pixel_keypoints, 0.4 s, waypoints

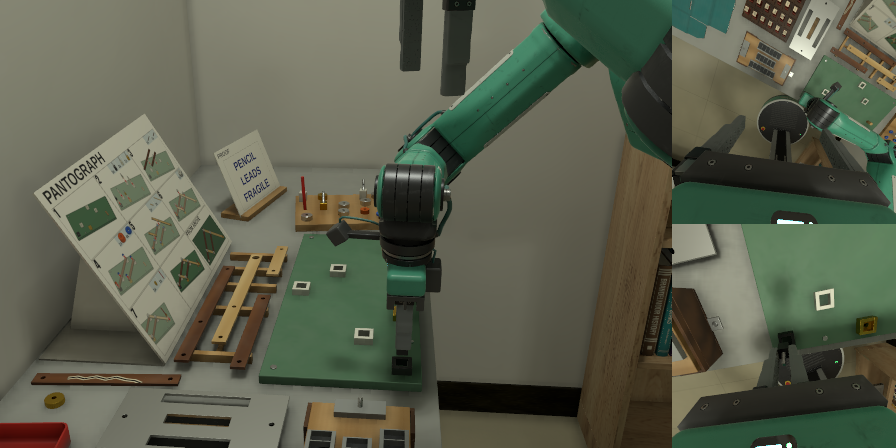R 92 151 919, 1 91 41, 10 -41 91, 15. L 91 -149 653, 1 92 40, -21 -39 90, 110. Base. Camera 1361, 0 -92 -40

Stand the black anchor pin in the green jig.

R569556504566679511566667496 L599104502 B500500500
